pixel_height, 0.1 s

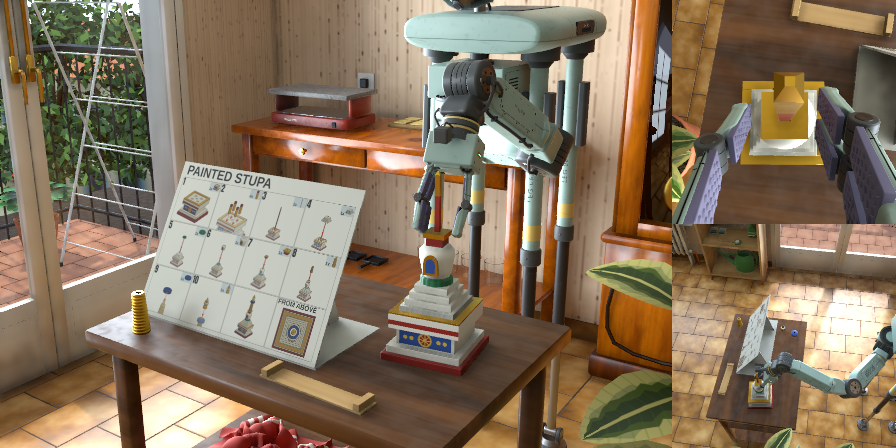R 160 385 1253, -24 86 -45, -88 0 47, 50. Base. Camera 606, -1 29 96, 100 2 0

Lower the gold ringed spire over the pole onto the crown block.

R444209237 B500500500
